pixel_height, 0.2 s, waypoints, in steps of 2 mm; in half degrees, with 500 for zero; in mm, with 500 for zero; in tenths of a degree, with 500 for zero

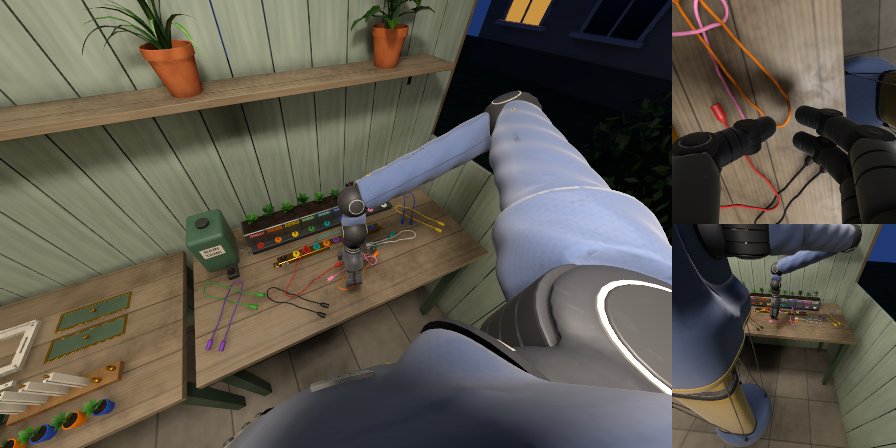R 54 779 427, 0 100 0, 17 0 -99, 18, tips 0 -20 174, 15 21 176, -15 21 176. Base. Camera 1735, 0 75 66, 100 0 0

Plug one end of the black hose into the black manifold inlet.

R349274478500500500498t500498500i500500501m500500501 B500500500
